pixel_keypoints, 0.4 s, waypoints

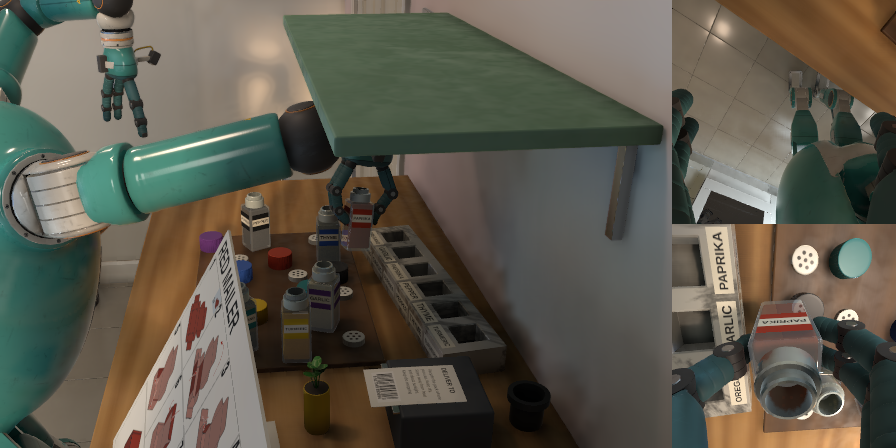R 40 -15 1283, -12 97 19, -96 -6 -29, 35, tips 0 -26 145, 12 27 146, -12 27 146. L -412 -203 1475, 0 92 40, 61 32 -73, 126, tips 0 75 145, 12 -74 147, -12 -74 147. Base. Camera 617, 0 -92 -40

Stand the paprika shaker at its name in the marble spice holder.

R539384494541489493519487496t500532485i500473490m500473490 L285254499 B500500500
